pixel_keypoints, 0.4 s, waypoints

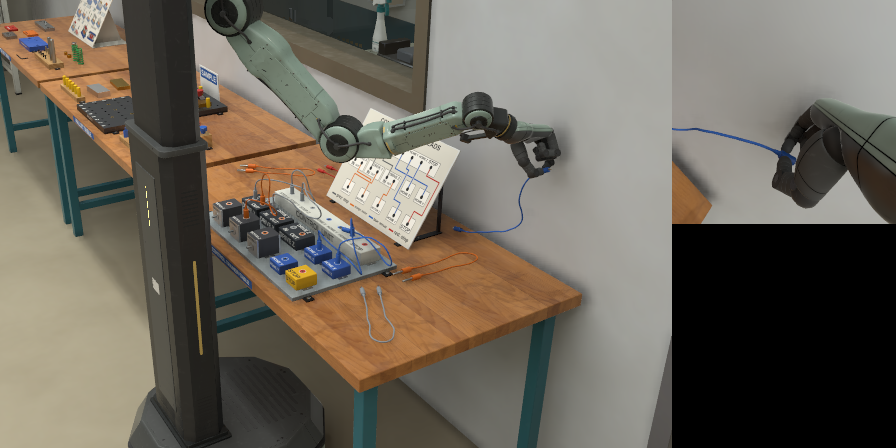R 520 -125 2054, 48 86 17, 72 -50 48, 0, tips 22 43 128, 25 67 131, 8 54 76, -14 52 67. Base. Camera 1078, 1 -90 -44

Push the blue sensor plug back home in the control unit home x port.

R689281472722338459726332465t502509496i502491495m500500500r500499500 B500500500
